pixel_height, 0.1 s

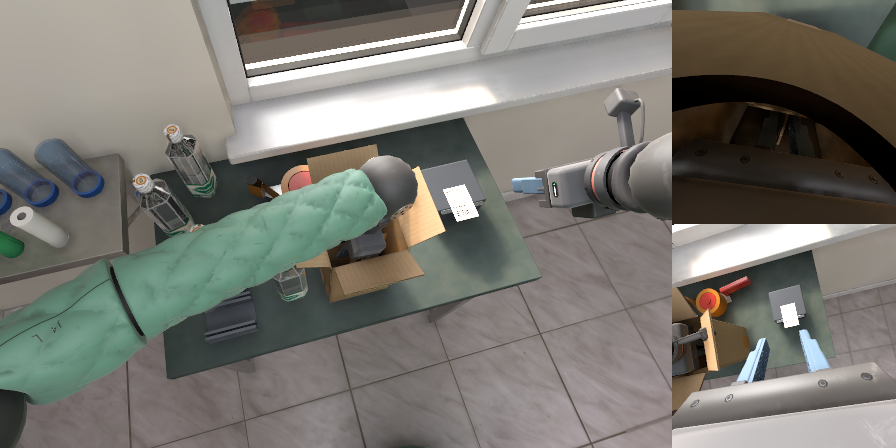R 309 475 282, -13 87 48, 97 0 26, 44. L 30 660 246, -25 97 -6, 26 1 -97, 16. Base. Camera 805, 3 91 40, 100 -3 0

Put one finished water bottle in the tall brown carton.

R536180330 L342244156500500500500 B500500500
